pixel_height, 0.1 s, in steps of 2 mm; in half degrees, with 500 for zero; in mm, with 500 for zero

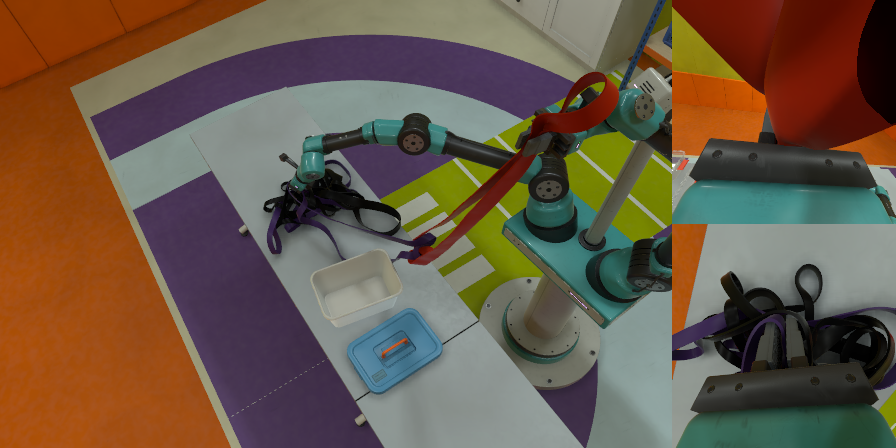R -327 1683 1258, -49 84 22, 43 1 90, 10. L 286 852 704, -87 -15 -48, -48 0 88, 12. Camera 1805, -8 84 54, 100 10 0

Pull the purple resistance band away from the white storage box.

R297184059499499499490 L537134487498493502495
